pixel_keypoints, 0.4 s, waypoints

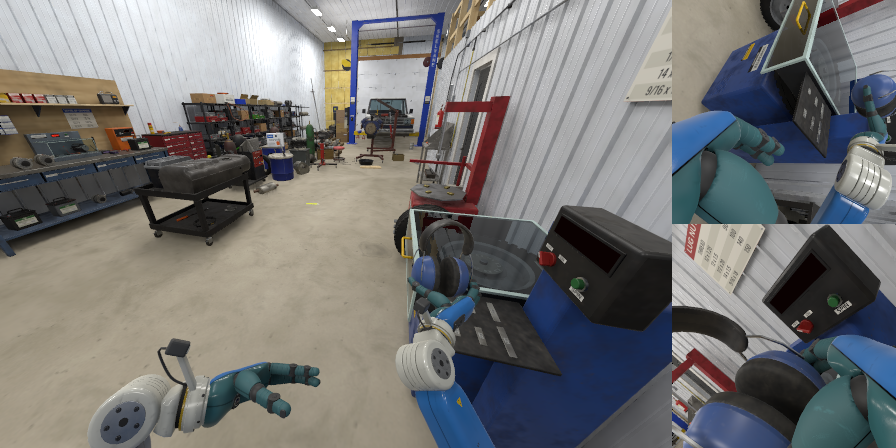R 252 135 544, 0 -46 89, 100 0 0, 96, tips 15 -22 117, 21 114 116, 4 113 120. L -57 262 355, 97 0 -26, -25 -24 -94, 96, tips 15 12 123, 21 -106 124, 4 -106 125. Base. Head 0 27. Camera 1545, 0 -89 -46

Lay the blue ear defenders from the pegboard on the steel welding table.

R627643497578581497626581497t500525507i499487503m501482503 L399726497446775496476725497 B621561528
